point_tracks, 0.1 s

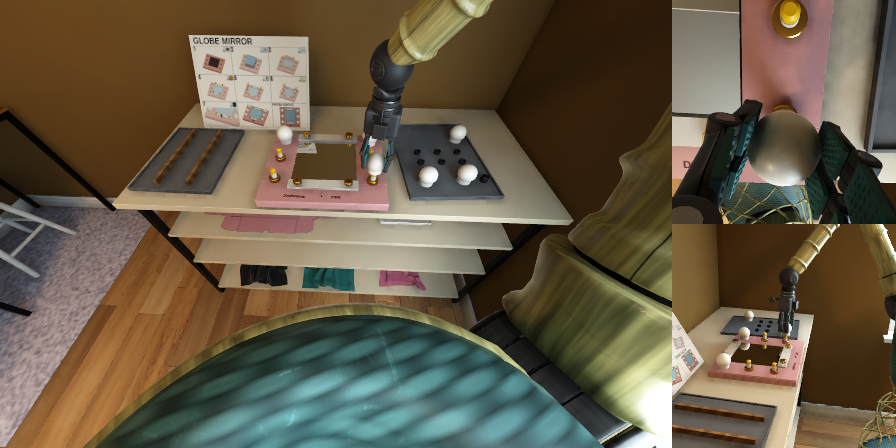R 111 -176 658, 0 61 79, 96 22 -17, 47. Base. Head -19 52. Camera 521, 0 -61 -79
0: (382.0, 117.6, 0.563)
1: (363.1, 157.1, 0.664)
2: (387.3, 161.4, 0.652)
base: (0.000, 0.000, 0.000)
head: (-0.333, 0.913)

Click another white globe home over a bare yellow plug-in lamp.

0: (381.3, 120.5, 0.569)
1: (364.8, 159.7, 0.669)
2: (384.5, 163.1, 0.660)
head: (-0.332, 0.913)
